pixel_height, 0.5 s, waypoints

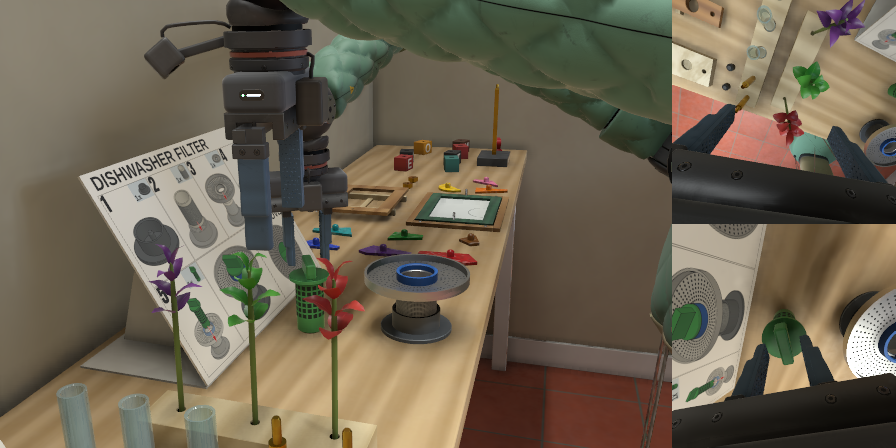R -48 324 888, 0 100 0, 98 0 20, 38. L -54 160 546, 0 100 0, 15 0 99, 110. Camera 440, -1 30 95, 100 2 0

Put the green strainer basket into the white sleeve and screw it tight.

R308263102500500500462 L277212280500500500500
